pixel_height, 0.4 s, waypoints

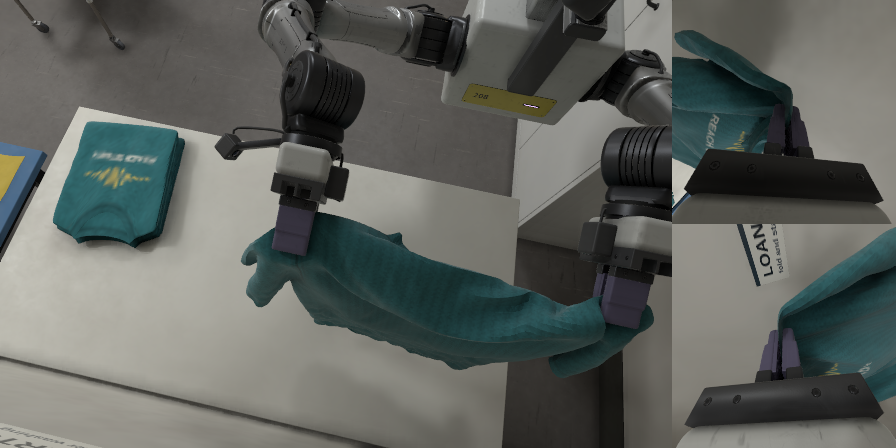R -35 457 141, -19 35 -92, 8 94 34, 3. L 324 457 63, -20 35 -92, -7 -94 -34, 4. Base. Camera 1138, 3 94 34, 100 -3 0

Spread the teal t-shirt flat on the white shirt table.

R269271670497500501497 L601344670496500500496
